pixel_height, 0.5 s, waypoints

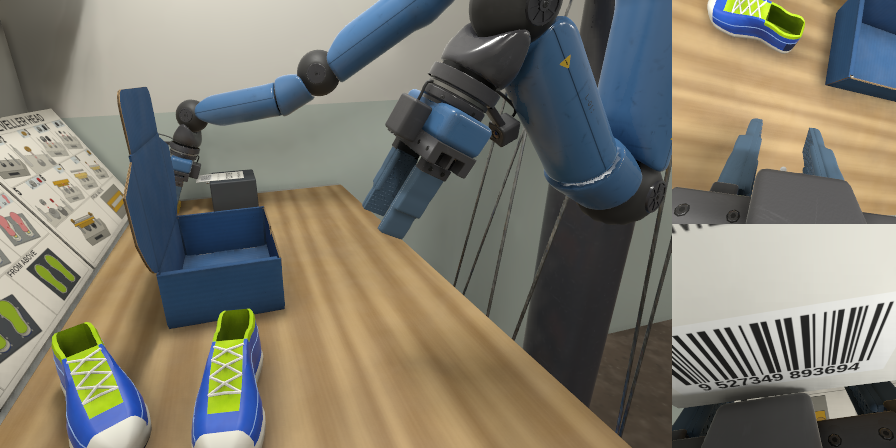R -425 290 955, -36 93 -10, 28 0 -96, 93. L 49 141 400, -49 87 3, -25 -17 95, 41. Base. Camera 322, -1 35 93, 100 3 0

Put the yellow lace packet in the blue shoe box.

R171201033500501500471 L385212181 B500500500
